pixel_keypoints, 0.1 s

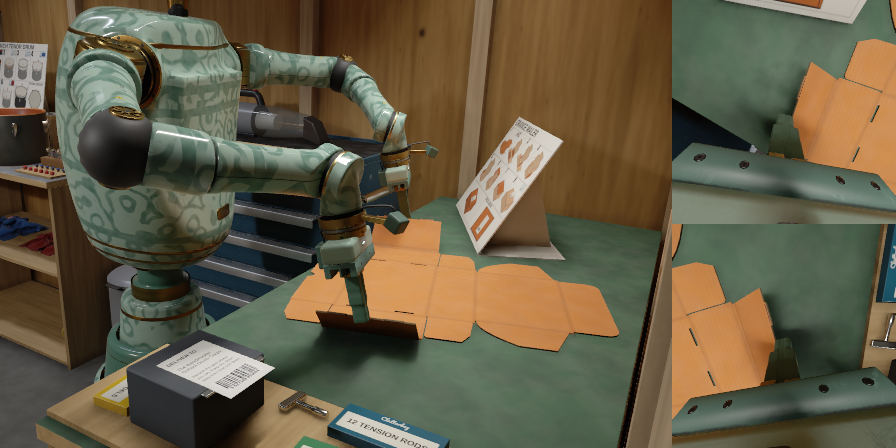R 37 132 881, 19 97 18, -28 23 -93, 0. L 165 -24 1409, 21 94 28, -16 31 -94, 0. Base. Camera 450, 3 -96 -29

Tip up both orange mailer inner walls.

R512499509528608518525617519 L559403488567480482568478483 B500500500
